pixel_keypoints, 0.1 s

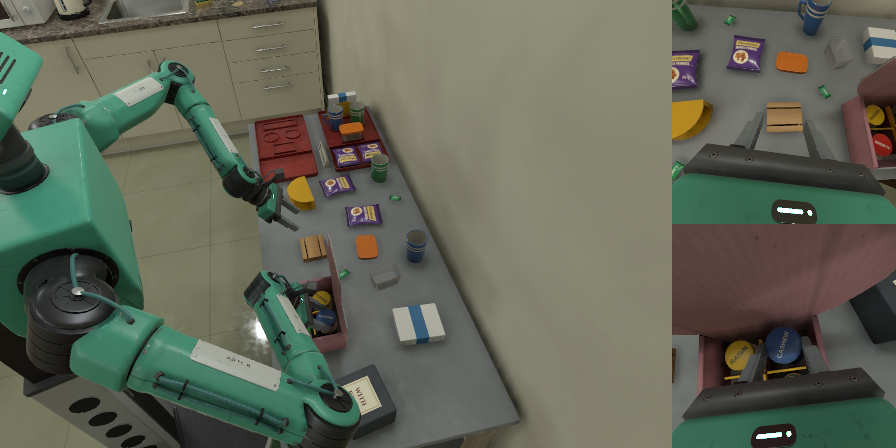R -33 246 1093, 64 44 63, 19 71 -68, 50. L -124 -16 1258, 67 48 56, 2 75 -67, 59. Base. Camera 1045, -5 -68 -73

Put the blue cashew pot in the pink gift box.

R455625519485631515490662521 L428460500 B500500500
